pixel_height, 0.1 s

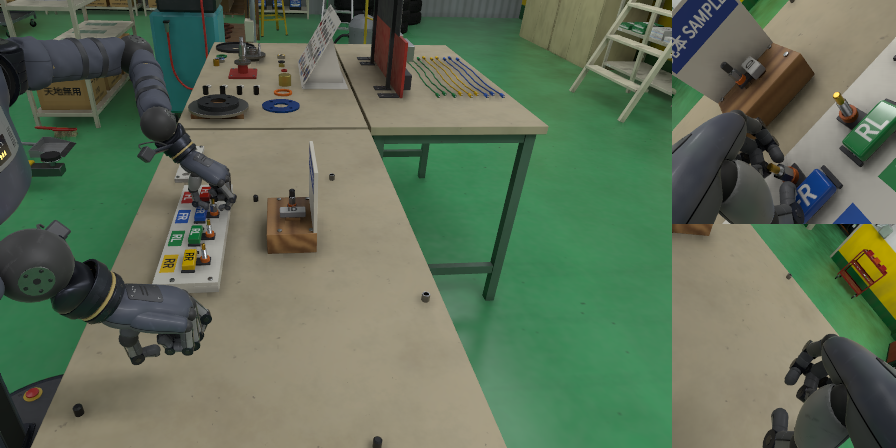R -196 497 474, 6 100 2, 87 -6 48, 15, tips 17 26 106, 17 68 108, 7 44 74, -10 40 66, -21 39 59. L -255 585 990, 5 100 -1, -98 5 17, 11, tips 18 -28 107, 18 -66 108, 6 -44 74, -10 -40 66, -21 -39 60. Base. Camera 621, 2 52 85, 100 -3 0

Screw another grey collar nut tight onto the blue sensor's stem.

R173352124500500500499t500499501i500500500m500500500r500500500l500500500 L214209037501447499501t501500500i500500500m500500500r500500500l500500500 B500500500
